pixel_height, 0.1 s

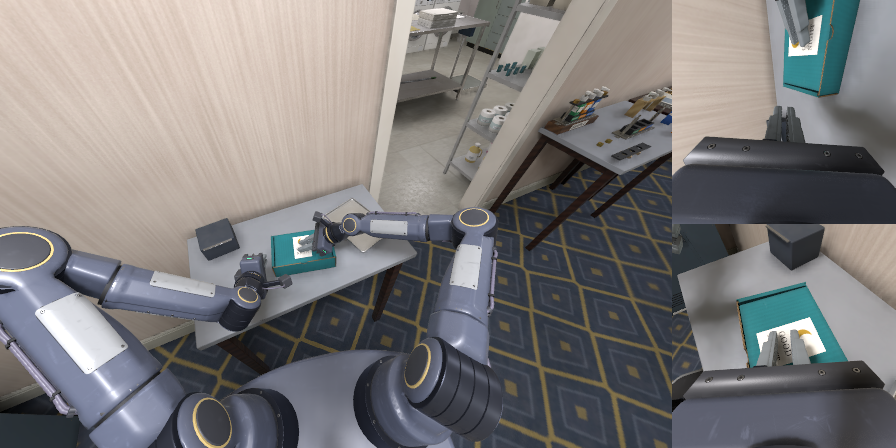R -117 706 485, -79 61 6, 5 -3 100, 18. L -215 619 376, -7 53 84, 5 85 -53, 6. Base. Head -12 50. Camera 790, 0 77 64, 100 0 0

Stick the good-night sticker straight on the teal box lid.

R299247082500500499500 L262259171500500500502 B500500500
